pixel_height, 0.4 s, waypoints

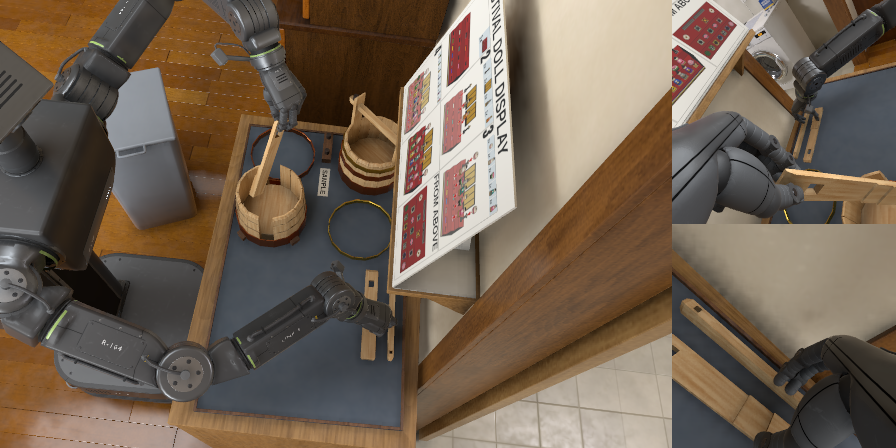R 151 1125 347, 0 100 0, 100 0 -8, 42, tips 12 12 104, 20 66 106, 6 67 105, -8 34 56, -18 33 50. L -54 825 645, -1 100 -5, -63 3 78, 2, tips 12 -31 105, 19 -47 105, 5 -46 106, -9 -36 47, -18 -35 43. Base. Camera 1183, 6 89 46, 100 -6 0

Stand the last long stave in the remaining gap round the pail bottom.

R371320057500500500501t500500500i500500500r500500500l500500499 L272104363512556472498t500487495i499506497m499507497r500500500l501501501 B500500500
